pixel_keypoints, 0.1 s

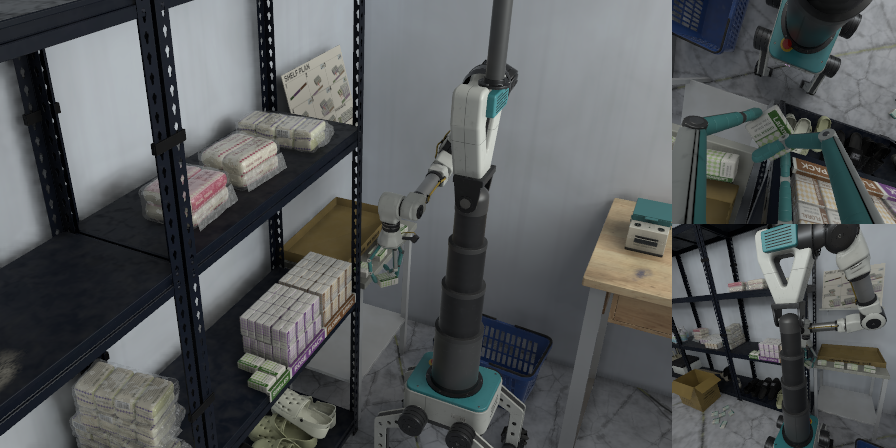R 182 193 2488, 1 88 48, -61 39 -69, 68, tips 0 -41 200, -31 -18 157, -37 24 200. Base. Camera 2117, 0 -87 -49

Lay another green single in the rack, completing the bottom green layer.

R553538500558575498547589502t500516497i500500500m517477495 B500504500
